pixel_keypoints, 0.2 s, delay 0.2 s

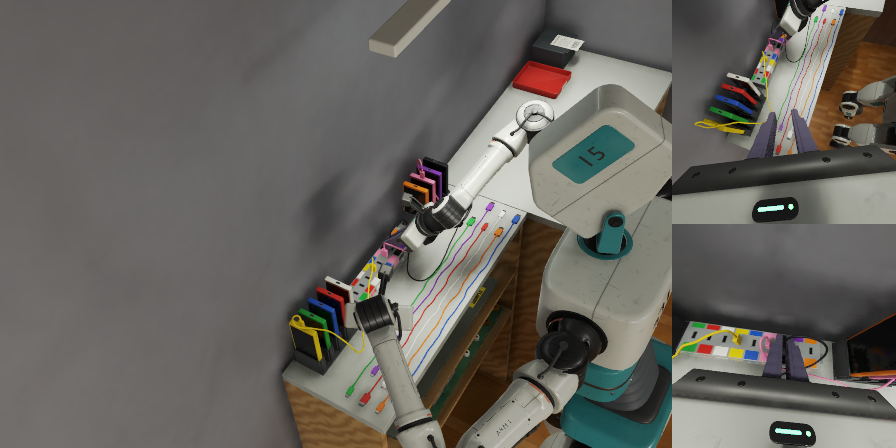R 139 48 1976, -47 29 84, 55 -65 53, 7. L 102 201 1610, 13 15 98, 99 3 -13, 28. Base. Camera 1544, -11 -68 -72

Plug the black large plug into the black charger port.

R579516507553539508556532506 L542637501557641501535639501 B500500500
